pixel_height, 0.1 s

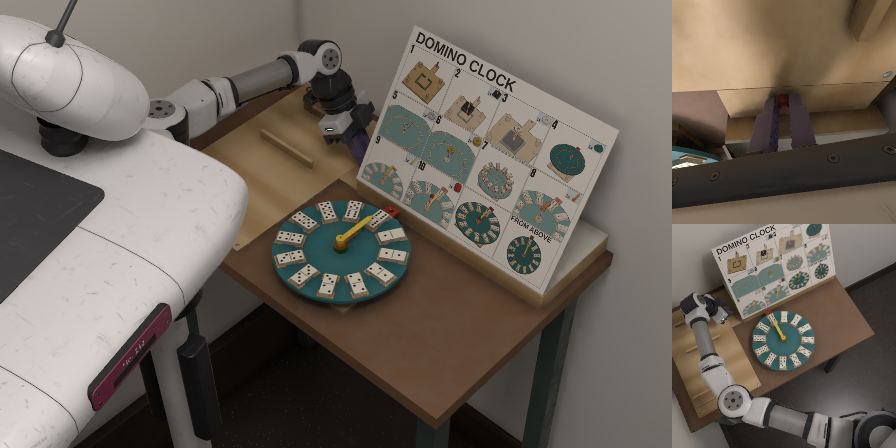R 36 1406 1590, 38 90 -22, 50 0 87, 13. Base. Camera 1422, -1 70 71, 100 2 0

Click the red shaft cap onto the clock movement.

R362150037500500500487 B500500500
